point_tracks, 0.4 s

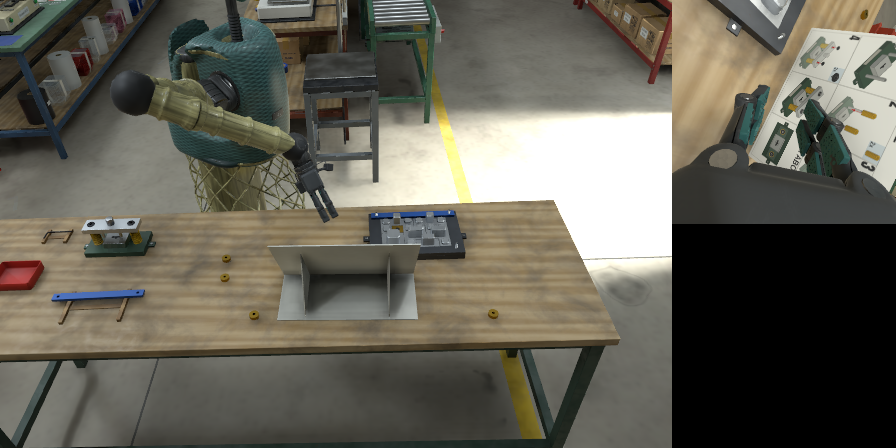R -26 -35 1737, 44 87 24, 14 20 -97, 48. Base. Camera 1276, -5 -77 -64
0: (309.5, 178.1, 1.708)
1: (325.4, 209.9, 1.770)
2: (328.1, 213.7, 1.704)
base: (0.000, 0.000, 0.000)

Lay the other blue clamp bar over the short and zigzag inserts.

0: (309.2, 177.9, 1.708)
1: (325.1, 209.8, 1.769)
2: (327.8, 213.6, 1.704)
base: (0.000, 0.000, -0.245)
